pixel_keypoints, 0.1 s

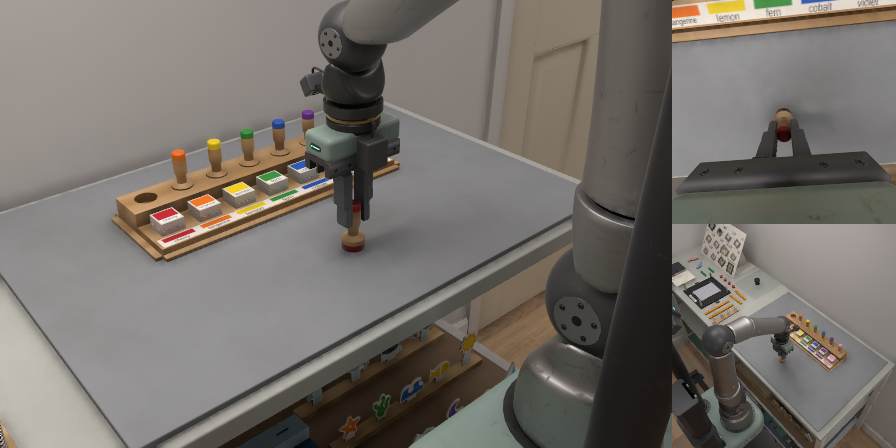R 22 -14 903, 1 86 51, 77 -33 54, 17. Camera 1371, -1 -86 -51

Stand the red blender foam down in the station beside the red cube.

R511324489503465493520455487
